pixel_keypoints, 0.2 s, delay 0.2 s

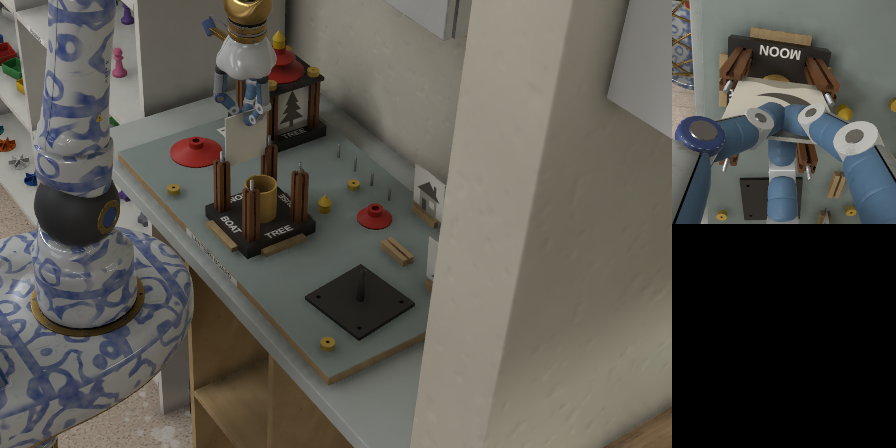R -145 -175 1775, -8 73 67, 97 -10 23, 0, tips 0 -7 146, 3 3 147, -11 5 146. Base. Camera 1173, 5 -78 -62

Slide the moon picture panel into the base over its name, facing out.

R410290521399382520418379521t500516491i479486484m519490488 B500500500
